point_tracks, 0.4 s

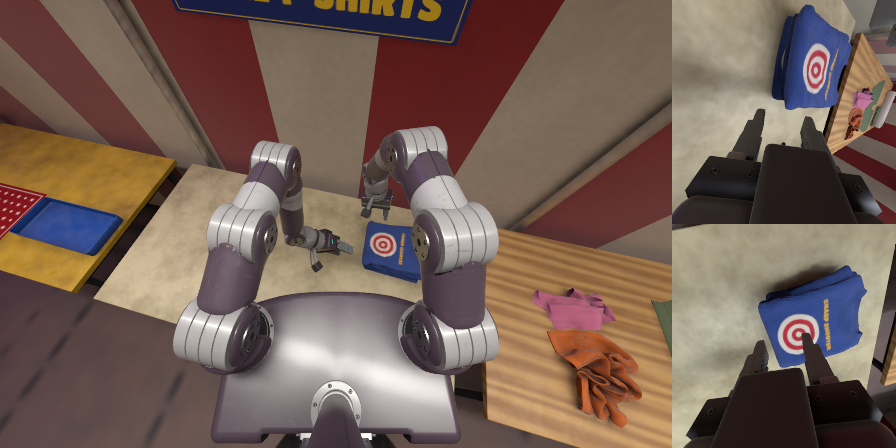R 150 -34 897, 17 52 84, 95 14 -28, 48. L 26 95 889, 67 31 68, 74 -16 -66, 51. Base. Head 0 60. Camera 967, 0 -50 -87
0: (375.5, 193.0, 0.796)
1: (367.3, 212.3, 0.906)
2: (386.0, 214.8, 0.887)
10: (318.2, 240.8, 0.808)
11: (349.9, 248.5, 0.866)
12: (334.9, 250.3, 0.912)
base: (0.000, 0.000, 0.000)
head: (0.001, 1.049)

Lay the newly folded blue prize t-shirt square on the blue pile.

0: (390.3, 195.8, 0.749)
1: (376.8, 215.2, 0.859)
2: (397.9, 218.8, 0.844)
10: (307.6, 239.7, 0.787)
11: (340.6, 247.8, 0.845)
12: (325.7, 249.6, 0.891)
